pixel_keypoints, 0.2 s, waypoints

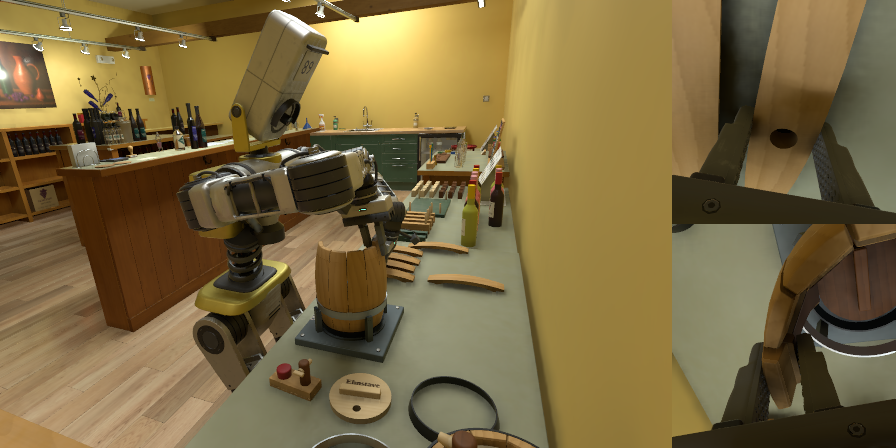R 95 62 871, 26 94 22, -89 14 44, 21. L 145 151 1226, -15 91 38, -38 30 -87, 44. Base. Camera 554, -5 -95 -31

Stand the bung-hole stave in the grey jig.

R526471504543544509535545498 L550518501540573504546563496 B500500500
